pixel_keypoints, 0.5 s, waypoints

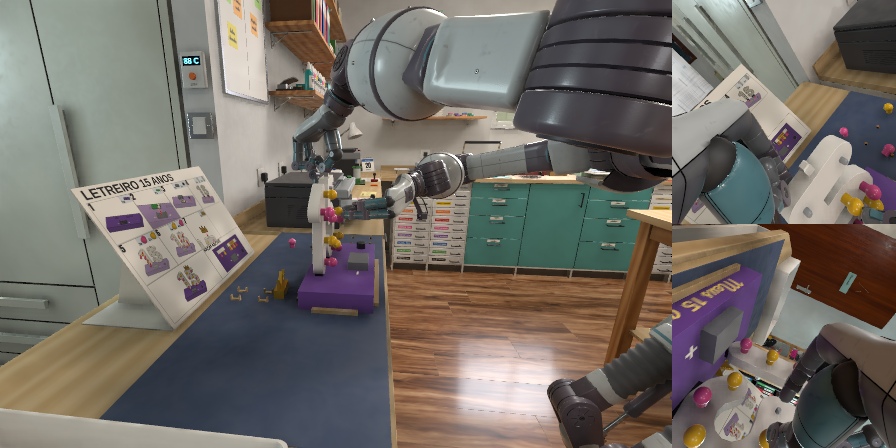R 33 -31 775, -98 17 12, -7 27 -96, 14, tips 22 34 153, 23 82 155, 9 54 93. L -47 -102 750, -1 96 27, 85 15 -51, 0, tips 29 -55 100, 26 -58 153, 8 -55 93. Base. Camera 354, 0 -96 -27

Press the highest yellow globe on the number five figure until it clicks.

R565468503515479497515483506t499501500i501499500m500500500 L480354503484435503477434503t500500500i502511495m500500500 B500500500
